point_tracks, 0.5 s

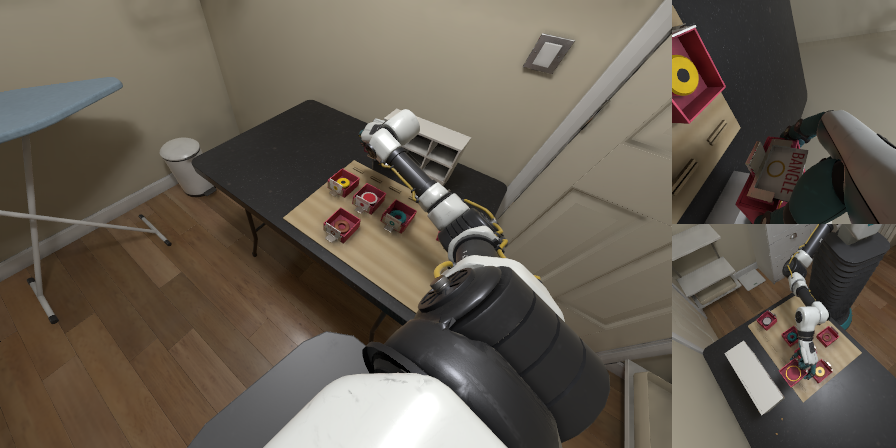R 142 -263 818, 35 8 93, -80 -50 34, 80, tips 14 2 126, 24 98 127, 7 96 126, -10 43 56, -22 42 51. Base. Head -40 49. Camera 1387, 5 -61 -79
0: (368.7, 131.1, 0.706)
1: (389.0, 152.2, 0.801)
2: (364.1, 140.9, 0.835)
3: (0.014, 0.002, 0.126)
4: (0.024, 0.098, 0.127)
5: (0.007, 0.096, 0.126)
6: (-0.010, 0.043, 0.056)
7: (-0.022, 0.042, 0.051)
base: (0.000, 0.000, 0.000)
head: (-0.698, 0.854)

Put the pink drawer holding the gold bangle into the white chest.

0: (374.8, 126.7, 0.734)
1: (392.5, 145.5, 0.831)
2: (371.8, 136.3, 0.860)
3: (0.014, 0.020, 0.126)
4: (0.023, 0.091, 0.128)
5: (0.007, 0.084, 0.125)
6: (-0.010, 0.043, 0.055)
7: (-0.021, 0.041, 0.052)
